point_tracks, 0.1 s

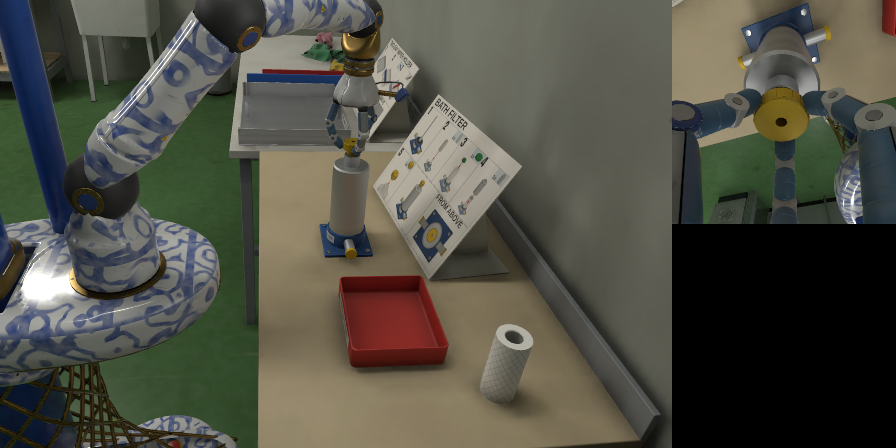R 35 -168 1095, -6 84 53, -66 37 -65, 35, tips 0 -28 146, 20 12 146, -21 13 145. Base. Camera 691, 6 -84 -54
0: (356.3, 86.2, 1.031)
1: (360.1, 139.2, 1.113)
2: (343.3, 146.2, 1.077)
3: (0.000, -0.028, 0.146)
4: (0.020, 0.012, 0.146)
5: (-0.021, 0.013, 0.145)
base: (0.000, 0.000, 0.000)

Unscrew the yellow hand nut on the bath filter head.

0: (356.1, 86.2, 1.033)
1: (359.8, 139.0, 1.115)
2: (342.8, 146.0, 1.079)
3: (0.000, -0.029, 0.146)
4: (0.022, 0.012, 0.146)
5: (-0.022, 0.013, 0.145)
